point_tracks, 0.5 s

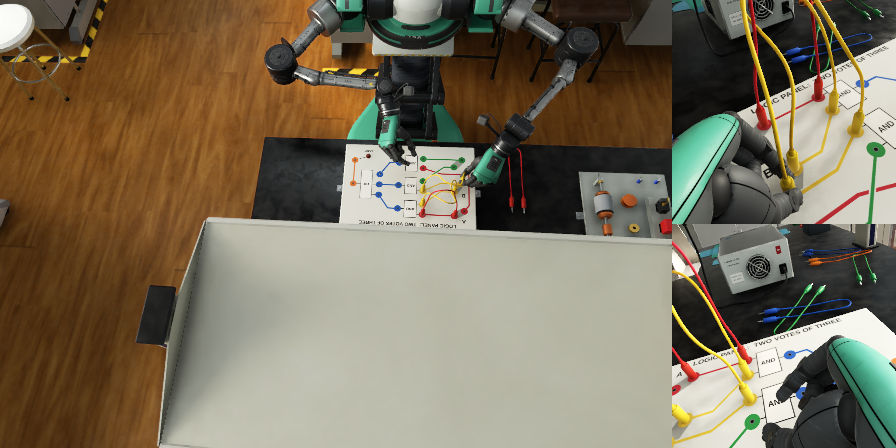R 223 -201 1465, 66 64 40, -57 77 -28, 12, tips 15 28 125, 15 66 126, 6 44 74, -10 40 66, -22 39 60. L 385 -137 1462, -38 21 90, 30 -89 33, 0, tips 16 -38 124, 16 -58 125, 7 -45 63, -10 -43 56, -22 -41 51. Base. Camera 1396, -8 -39 -92
0: (384.2, 128.2, 1.417)
1: (411.4, 152.8, 1.470)
2: (405.8, 160.5, 1.461)
3: (0.015, 0.028, 0.125)
4: (0.015, 0.066, 0.126)
5: (0.006, 0.044, 0.074)
6: (-0.010, 0.040, 0.066)
7: (-0.022, 0.039, 0.060)
10: (488.8, 165.0, 1.354)
11: (463.1, 174.6, 1.465)
12: (461.7, 180.4, 1.459)
13: (0.016, -0.038, 0.124)
14: (0.016, -0.058, 0.125)
15: (0.007, -0.045, 0.063)
16: (-0.010, -0.043, 0.056)
17: (-0.022, -0.041, 0.051)
base: (0.000, 0.000, 0.000)

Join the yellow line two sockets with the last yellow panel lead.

0: (384.2, 128.3, 1.417)
1: (411.4, 152.9, 1.470)
2: (405.9, 160.5, 1.461)
3: (0.015, 0.028, 0.124)
5: (0.006, 0.044, 0.073)
7: (-0.021, 0.039, 0.060)
10: (488.1, 167.0, 1.365)
11: (462.7, 176.2, 1.476)
12: (461.3, 181.9, 1.470)
13: (0.020, -0.071, 0.107)
14: (0.023, -0.026, 0.107)
15: (0.006, -0.045, 0.063)
16: (-0.011, -0.043, 0.056)
17: (-0.022, -0.042, 0.051)
